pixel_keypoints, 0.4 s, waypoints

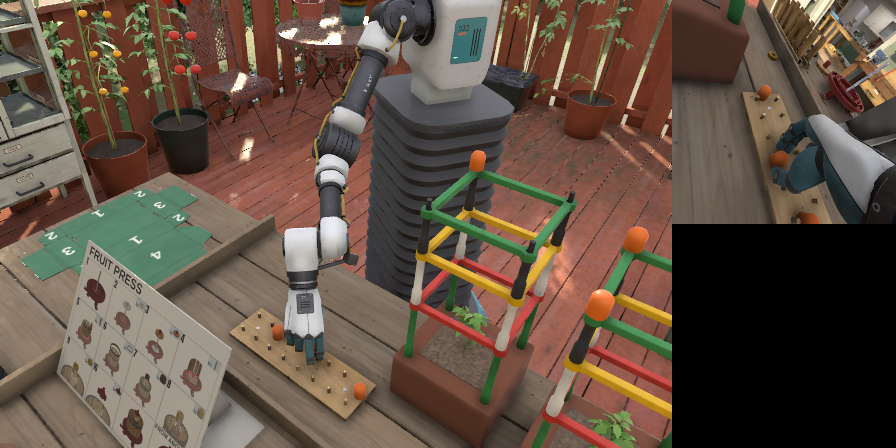R -47 262 1050, 0 81 59, 9 59 -80, 28, tips 15 25 124, 24 67 126, 6 69 125, -10 40 66, -21 39 60. Base. Camera 869, 0 -81 -59

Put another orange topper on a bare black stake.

R475624500476674495478693506t500506500i500489499m500492500r500500500l500500499 B499500500
